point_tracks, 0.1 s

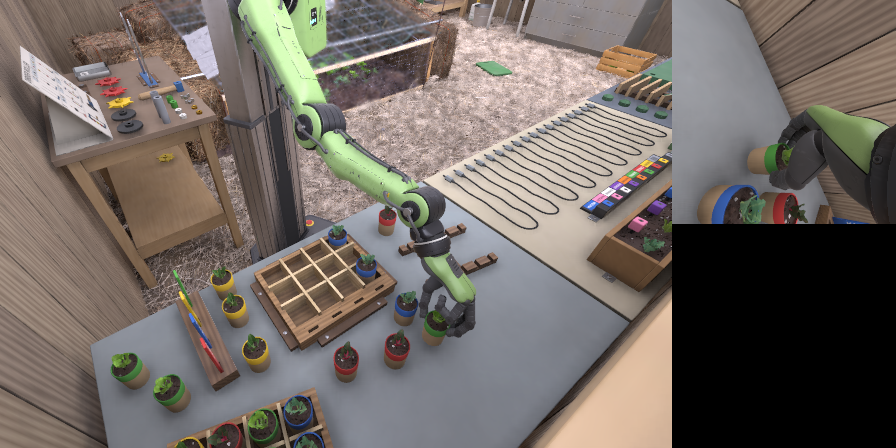R 196 183 648, -24 89 39, 80 41 -44, 40, tips 15 18 124, 24 74 125, 6 74 125, -10 40 61. Base. Camera 1485, -2 -72 -69
0: (462.4, 266.3, 0.601)
1: (423.4, 310.7, 0.661)
2: (452.8, 327.8, 0.635)
3: (0.015, 0.018, 0.124)
4: (0.024, 0.074, 0.125)
5: (0.006, 0.074, 0.125)
6: (-0.010, 0.040, 0.061)
base: (0.000, 0.000, 0.000)

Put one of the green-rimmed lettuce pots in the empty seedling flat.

0: (463.9, 255.6, 0.578)
1: (426.2, 303.7, 0.637)
2: (448.7, 317.5, 0.616)
3: (0.015, 0.026, 0.123)
4: (0.023, 0.069, 0.124)
5: (0.006, 0.069, 0.124)
6: (-0.010, 0.041, 0.058)
